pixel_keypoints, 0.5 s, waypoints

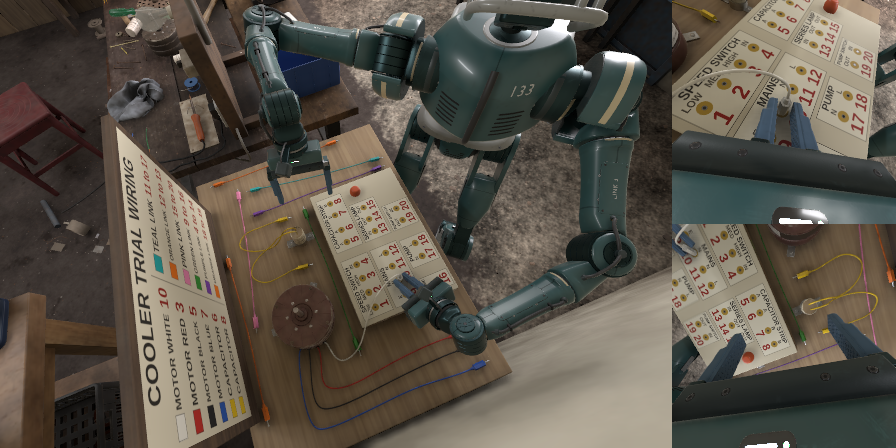R -72 -72 715, 13 67 73, -98 20 0, 105. L 168 144 770, -44 -35 83, 80 -57 18, 18. Base. Camera 1598, -8 -41 -91

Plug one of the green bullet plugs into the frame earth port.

R456388500480449500456456500 L599624500572575501558591499 B500500500
